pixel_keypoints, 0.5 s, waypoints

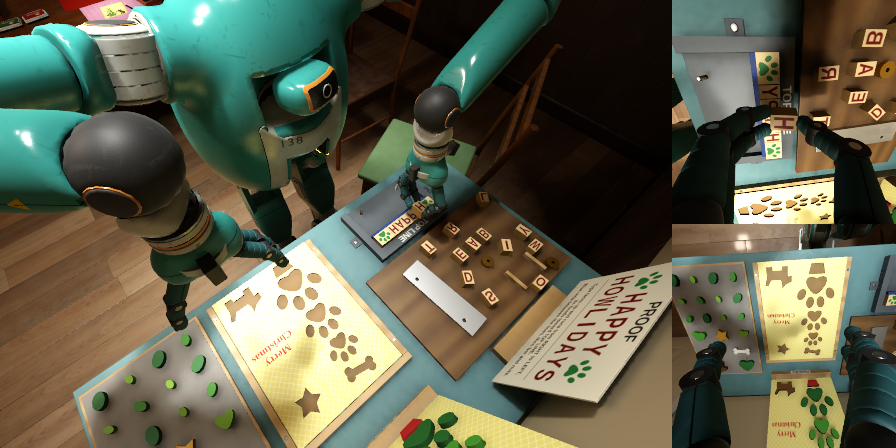R -140 82 424, 3 53 85, 78 -54 31, 126, tips 0 -75 146, 12 74 147, -12 74 147. L 185 -42 700, 10 61 79, 57 61 -55, 26, tips 0 22 145, 12 -21 147, -12 -21 147. Base. Camera 664, -3 -53 -85

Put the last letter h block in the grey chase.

R359526499344643499440544499 L529417520539486511530476502t500494498i500505499m500504499 B500500500
